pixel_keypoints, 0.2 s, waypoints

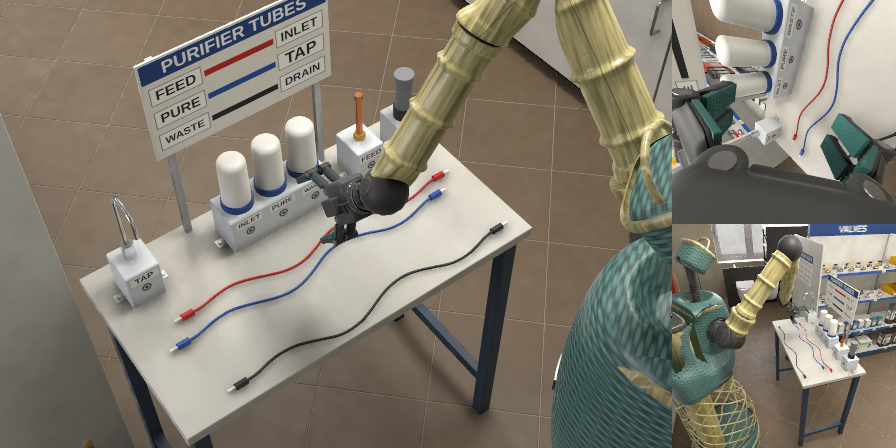R -33 -33 1933, -51 11 85, 37 92 11, 112. Camera 1707, -3 -64 -77

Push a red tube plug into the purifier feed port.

R530435531489408534518496531
